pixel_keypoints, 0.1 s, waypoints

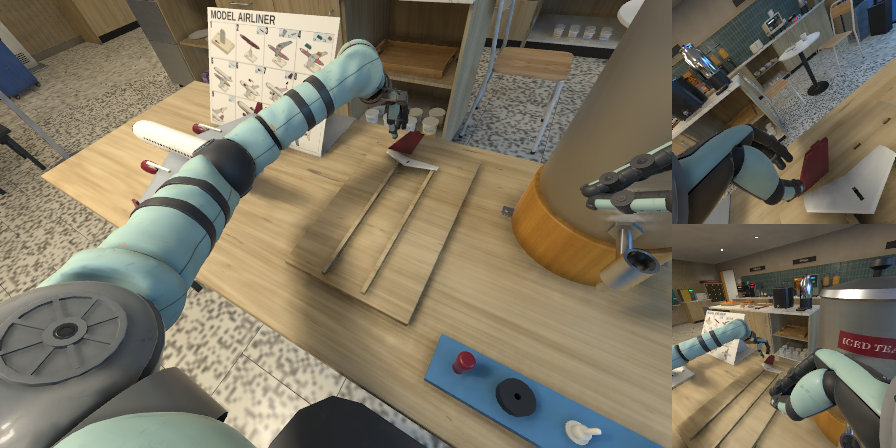R 221 -25 237, -62 25 75, 36 -76 54, 0, tips 11 34 103, 18 41 105, 3 41 105. L 144 -219 656, 25 66 71, -52 71 -48, 24, tips 13 -21 105, 18 -58 105, 3 -58 105. Base. Head 32 42. Camera 472, -11 -61 -78

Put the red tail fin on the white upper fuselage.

R930344498763467502760442501t501503500i500500500m501500500 L555298535558379533565367527t500500500 B500499500 E499500
